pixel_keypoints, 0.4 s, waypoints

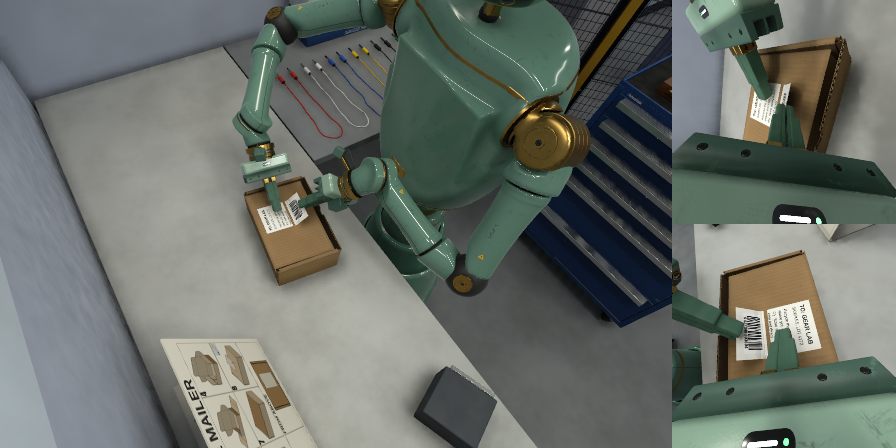R -147 -44 1029, 24 95 22, -90 30 -30, 0. L -78 -50 1027, -82 27 51, 56 18 81, 0. Base. Camera 945, 10 -53 -84

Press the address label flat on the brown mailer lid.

R427403504446471505435476503 L508445502472471509464467499 B500500500
